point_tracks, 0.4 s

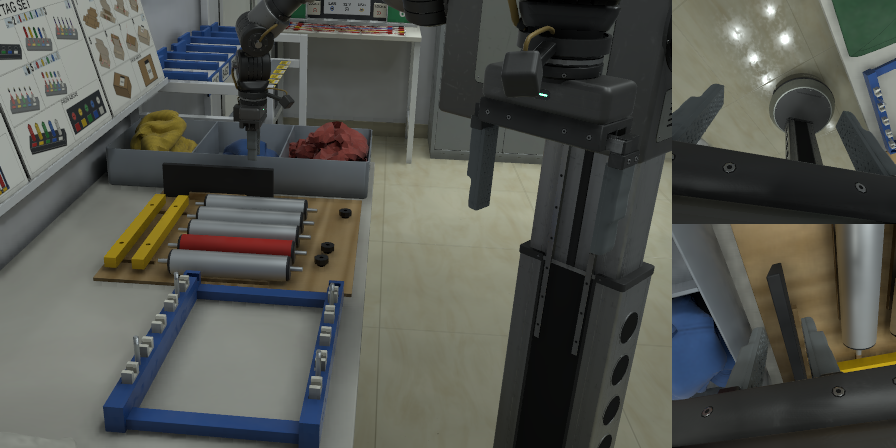R -196 -171 1810, -3 92 39, -7 39 -92, 34. L 170 -8 639, -3 92 39, -68 -31 66, 110. Base. Camera 691, 3 -92 -39
0: (252.4, 102.0, 1.763)
1: (254.8, 148.0, 1.835)
2: (250.8, 154.9, 1.785)
10: (558.1, 71.6, 0.592)
11: (474.9, 192.1, 0.682)
12: (608.1, 238.5, 0.596)
base: (0.000, 0.000, 0.000)

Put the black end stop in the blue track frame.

0: (244.7, 104.1, 1.766)
1: (247.4, 149.9, 1.838)
2: (243.2, 156.8, 1.788)
10: (558.4, 72.9, 0.592)
11: (475.2, 193.3, 0.682)
12: (608.4, 239.8, 0.596)
